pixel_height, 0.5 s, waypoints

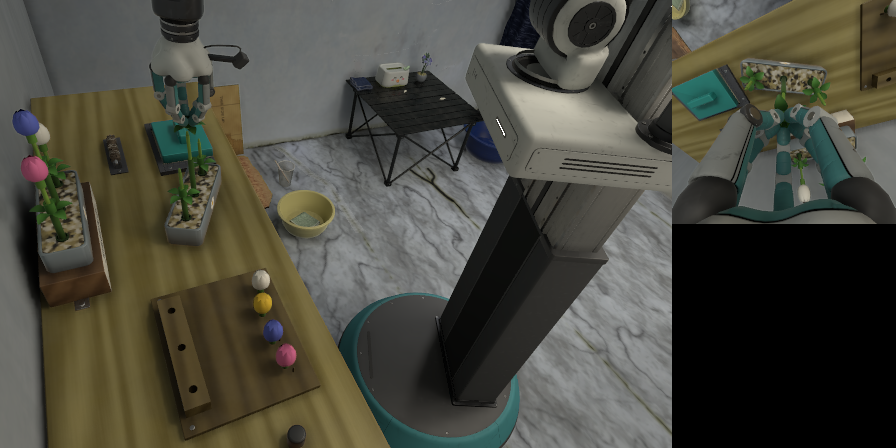R -222 476 757, -3 100 0, -75 -3 -66, 9, tips 0 -13 146, 13 -4 147, 8 10 147, -8 9 147, -12 -4 147. Camera 718, 9 69 72, 99 -12 0

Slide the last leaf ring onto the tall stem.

R186120229501496500491t500507496i486505492m492490493r510489492l513504493
